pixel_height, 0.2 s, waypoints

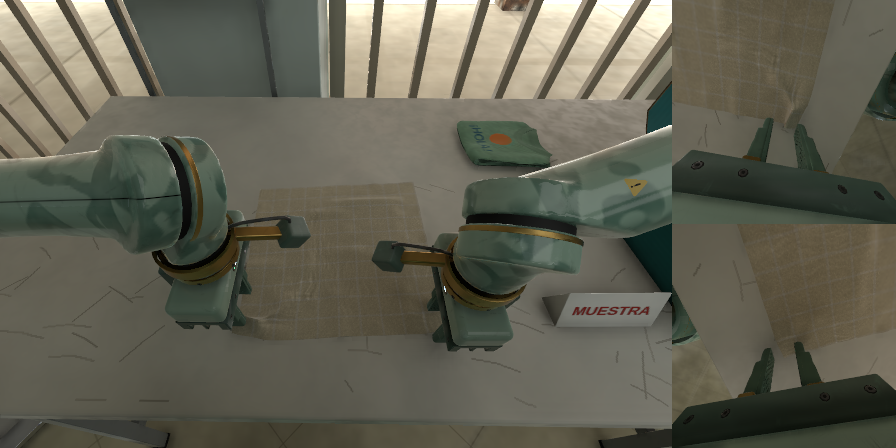R 133 386 164, 0 100 9, 0 -9 100, 30. L -122 364 177, 0 100 8, -2 8 -100, 30. Base. Head 0 50. Camera 414, 0 77 64, 100 0 0

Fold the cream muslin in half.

R443313044497500500502 L235294063497499500500 B500500500 E500499
